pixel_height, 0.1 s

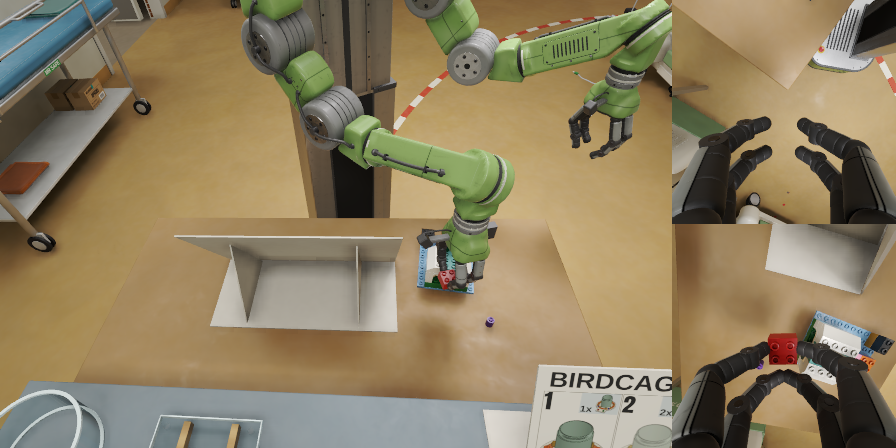R 196 673 477, -1 100 0, -19 0 98, 25, tips 19 -21 146, 18 20 146, -18 4 146, -18 -5 146. L 531 572 741, 0 100 0, -51 0 86, 28, tips 18 22 147, 18 -22 147, -18 -21 146, -18 21 146. Base. Camera 802, -5 73 68, 100 7 0

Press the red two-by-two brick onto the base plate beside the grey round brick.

R468248138501516499485t500522491i500469485m500468478r500533479 L590144230500500500501t500500500i500500500m500500500r500500500 B500500500
